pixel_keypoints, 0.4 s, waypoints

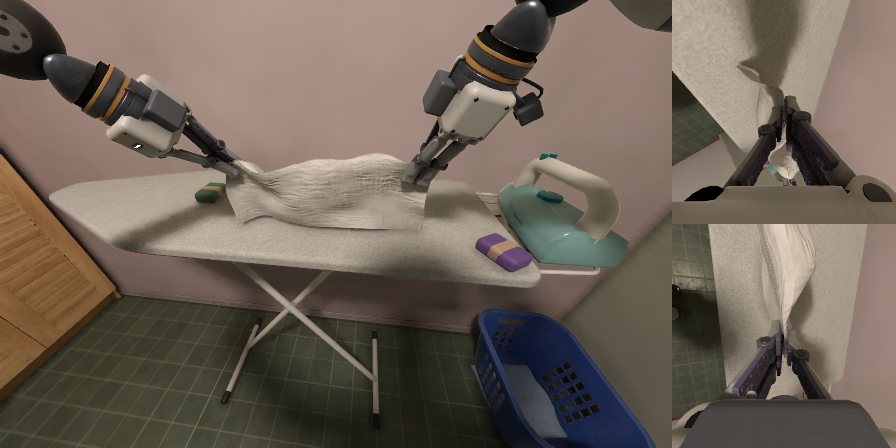R 131 -83 361, -20 51 83, 10 -84 54, 3. L -185 -101 392, 49 31 81, 11 -95 29, 3. Camera 1151, 0 -82 -57

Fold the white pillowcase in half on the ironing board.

R646260503585381517583362515 L311275554393357516389369515
